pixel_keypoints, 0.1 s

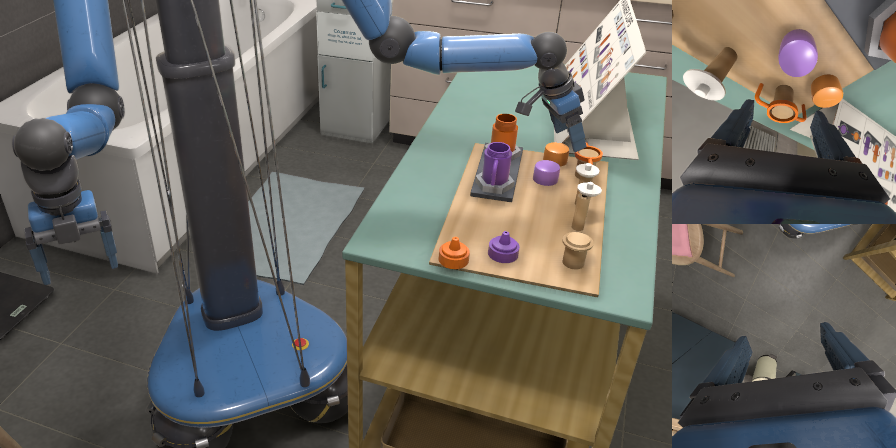R -415 68 1138, 2 81 58, 93 -23 29, 94. L 522 -199 1575, 40 70 59, -19 -57 80, 78. Base. Camera 886, -2 -81 -58

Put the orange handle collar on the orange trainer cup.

R226469500 L730310503727358505753386507 B500500500
